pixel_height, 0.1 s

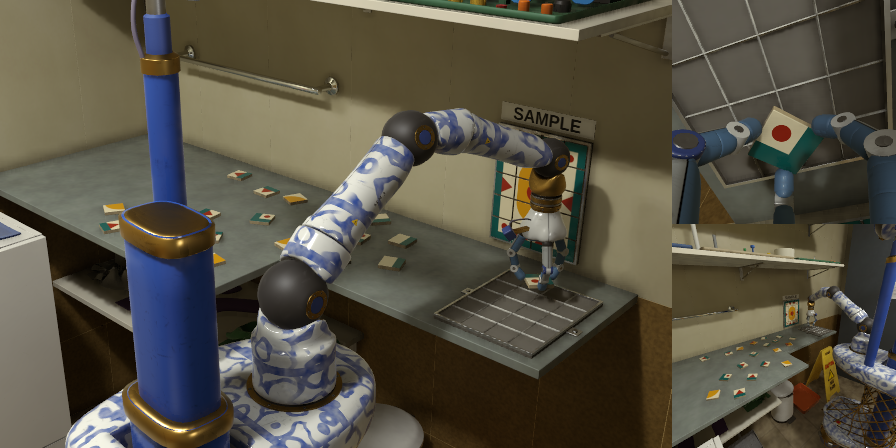R 411 783 1571, 1 100 -2, -1 2 100, 51, tips 0 -30 146, 30 17 147, -31 18 146. Base. Camera 838, 0 39 92, 100 -1 0

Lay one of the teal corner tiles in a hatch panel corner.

R546277056501515496485t500502499i488498497m512498497 B500500500
